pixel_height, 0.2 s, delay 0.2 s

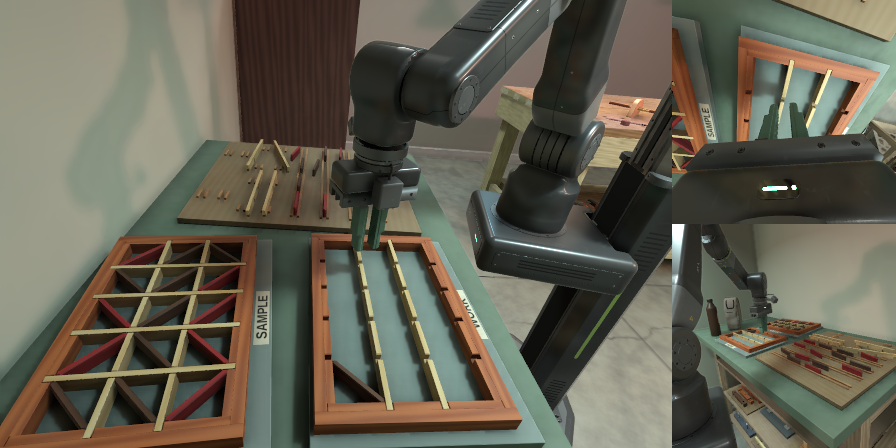R 69 295 434, 0 100 0, 93 0 37, 16. Camera 368, 4 53 85, 100 -8 0

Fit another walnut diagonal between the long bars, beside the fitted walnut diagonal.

R366206072500526500500
